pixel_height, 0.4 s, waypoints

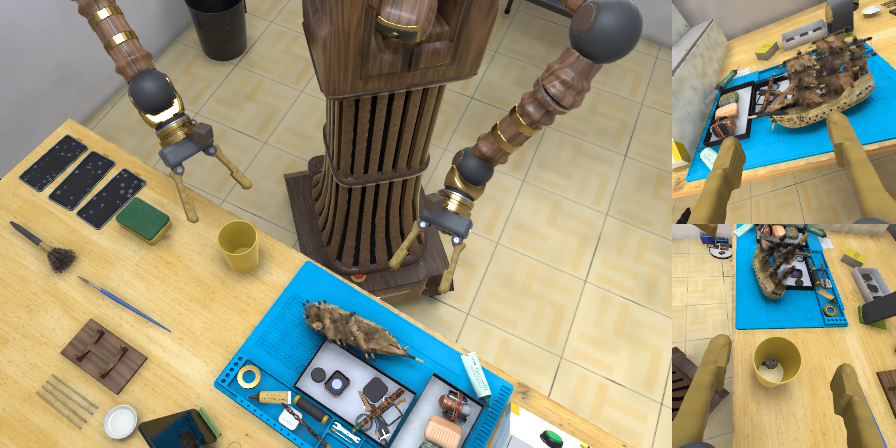R -192 852 526, 48 65 -59, -78 1 -63, 95. L 162 911 413, -44 43 -79, -85 8 52, 80. Camera 1036, 1 87 49, 100 -2 0

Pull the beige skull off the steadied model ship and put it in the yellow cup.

R217197189503500502500 L419272125
